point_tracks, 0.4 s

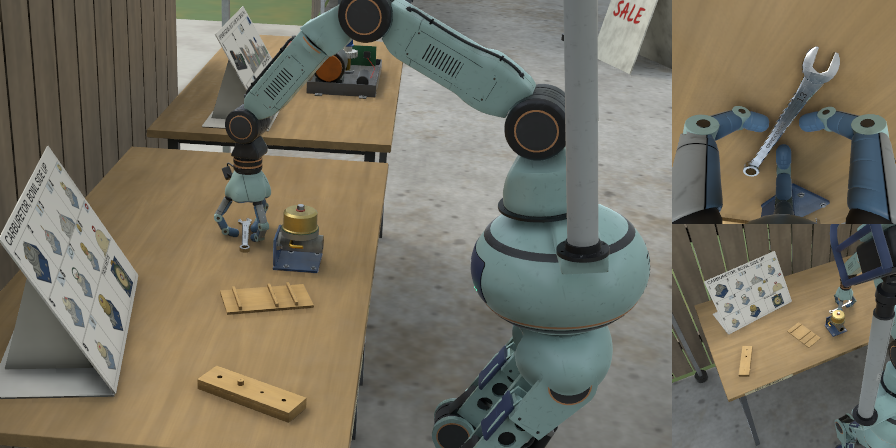R -186 26 2142, -3 92 39, 100 0 8, 38, tips 0 -27 132, 23 13 133, -24 13 132. Base. Camera 852, 4 -92 -38
0: (247.0, 182.2, 2.095)
1: (233.6, 235.4, 2.140)
2: (261.0, 235.3, 2.144)
3: (0.000, -0.027, 0.132)
4: (0.023, 0.013, 0.133)
5: (-0.024, 0.013, 0.132)
base: (0.000, 0.000, 0.000)

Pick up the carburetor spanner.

0: (247.0, 182.2, 2.095)
1: (236.2, 235.4, 2.140)
2: (258.3, 235.3, 2.144)
3: (0.000, -0.022, 0.132)
4: (0.018, 0.010, 0.133)
5: (-0.018, 0.010, 0.132)
